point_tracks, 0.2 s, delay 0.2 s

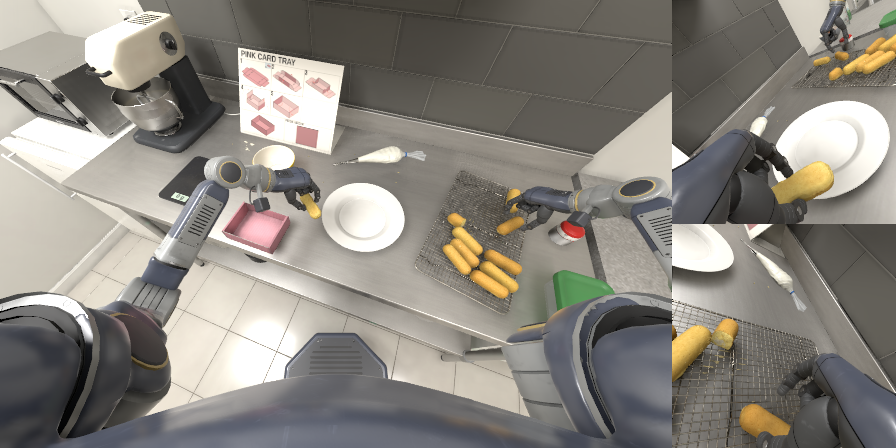R 530 -18 666, 0 53 85, -45 -76 47, 27, tips 21 16 125, 21 76 126, 5 40 63, -10 38 59, -21 38 54. L -77 -64 651, 27 47 84, -82 56 -6, 12, tips 21 -26 125, 21 -66 126, 6 -40 64, -10 -38 59, -21 -38 54. Base. Head 0 58. Camera 640, 0 -53 -85
0: (549.5, 190.0, 0.564)
1: (523.3, 222.9, 0.655)
2: (510.1, 210.9, 0.677)
3: (0.021, 0.016, 0.125)
4: (0.021, 0.076, 0.126)
5: (0.005, 0.040, 0.063)
6: (-0.010, 0.038, 0.059)
7: (-0.021, 0.038, 0.054)
10: (290.0, 172.8, 0.550)
11: (303.4, 203.6, 0.650)
12: (312.8, 197.3, 0.652)
13: (0.021, -0.026, 0.125)
14: (0.021, -0.066, 0.126)
15: (0.006, -0.040, 0.064)
16: (-0.010, -0.038, 0.059)
17: (-0.021, -0.038, 0.054)
base: (0.000, 0.000, 0.000)
head: (0.000, 1.013)

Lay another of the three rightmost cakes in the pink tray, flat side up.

0: (549.2, 189.9, 0.564)
1: (523.1, 222.8, 0.655)
2: (510.0, 210.9, 0.677)
4: (0.021, 0.075, 0.126)
6: (-0.010, 0.038, 0.058)
7: (-0.020, 0.038, 0.054)
10: (244.2, 175.5, 0.550)
11: (268.6, 206.7, 0.644)
12: (278.0, 204.4, 0.633)
17: (-0.021, -0.038, 0.055)
